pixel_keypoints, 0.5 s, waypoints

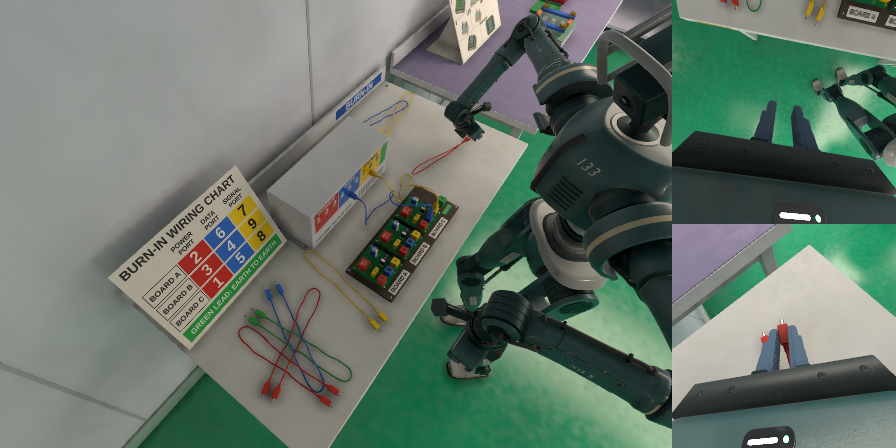R 526 -334 1439, 61 16 77, 44 74 -51, 13. L 242 248 760, -7 53 85, 65 -62 44, 22. Base. Camera 1055, 1 -57 -82

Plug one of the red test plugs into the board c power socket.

R625314403636339405639344409 L645660500 B500500500
